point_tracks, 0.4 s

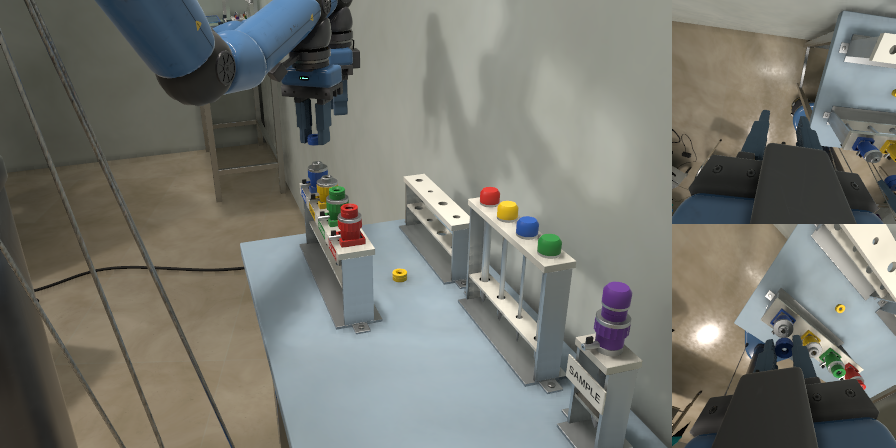R -37 -156 1152, 5 90 42, 90 15 -42, 25. L 5 -247 1361, 4 90 43, 17 42 -89, 40. Base. Camera 584, -4 -90 -43
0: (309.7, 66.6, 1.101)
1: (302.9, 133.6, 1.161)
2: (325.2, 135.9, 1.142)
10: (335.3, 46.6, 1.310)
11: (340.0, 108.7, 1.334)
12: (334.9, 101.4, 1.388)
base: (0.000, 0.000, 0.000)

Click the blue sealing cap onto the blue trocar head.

0: (311.8, 74.5, 1.110)
1: (310.5, 141.1, 1.166)
2: (320.5, 142.2, 1.158)
10: (335.2, 46.5, 1.309)
11: (339.9, 108.6, 1.333)
12: (334.8, 101.3, 1.387)
